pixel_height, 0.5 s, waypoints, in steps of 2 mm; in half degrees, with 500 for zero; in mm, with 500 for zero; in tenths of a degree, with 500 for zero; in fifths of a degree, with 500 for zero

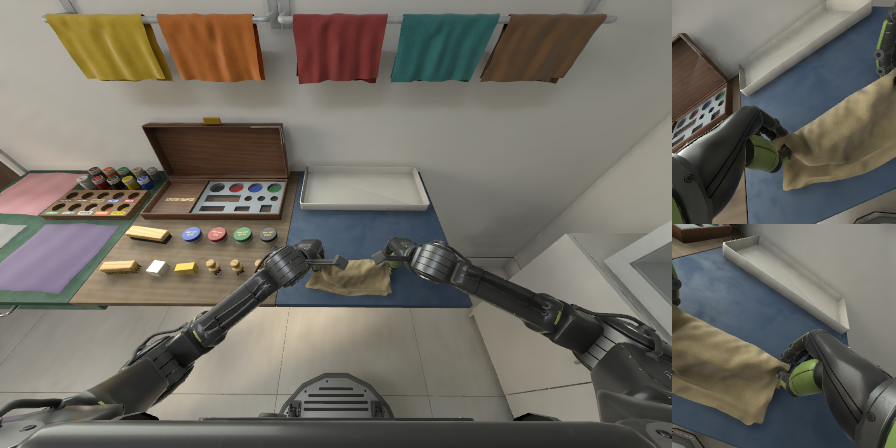R 150 564 338, -14 99 2, 1 -2 100, 0, tips 16 44 121, 20 59 125, 4 58 124, -12 55 122, -28 57 109. L -48 565 333, 15 99 3, -4 4 -100, 0, tips 16 -42 122, 21 -58 125, 4 -55 124, -13 -52 121, -27 -54 109. Base. Head 0 49. Camera 1404, 0 75 66, 100 0 0

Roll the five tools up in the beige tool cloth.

R387259427t501508497i500493498m500497499r500500500l500500500 L319262425501506500500t501492497i500507498m500500499r500500500l500500500 B500500500
